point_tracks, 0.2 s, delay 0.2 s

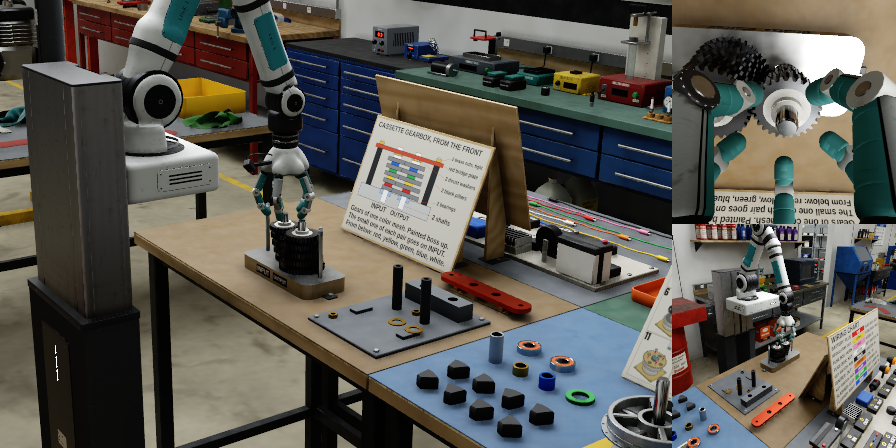R -115 -32 2291, -1 95 30, 27 -29 92, 63, tips 0 -39 146, 38 -12 146, 24 32 146, -24 32 146, -40 -13 146. Base. Camera 817, 2 -95 -31
0: (284.4, 157.5, 2.254)
1: (278.6, 214.0, 2.252)
2: (290.1, 203.8, 2.329)
3: (0.000, -0.039, 0.146)
4: (0.038, -0.012, 0.146)
5: (0.024, 0.032, 0.146)
6: (-0.024, 0.032, 0.146)
7: (-0.040, -0.013, 0.146)
base: (0.000, 0.000, 0.000)

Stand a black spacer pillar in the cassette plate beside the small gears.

0: (304.1, 143.4, 2.201)
1: (300.7, 199.7, 2.211)
2: (307.1, 192.7, 2.265)
3: (0.000, -0.028, 0.146)
4: (0.026, -0.008, 0.146)
5: (0.017, 0.023, 0.147)
6: (-0.014, 0.020, 0.146)
7: (-0.024, -0.008, 0.146)
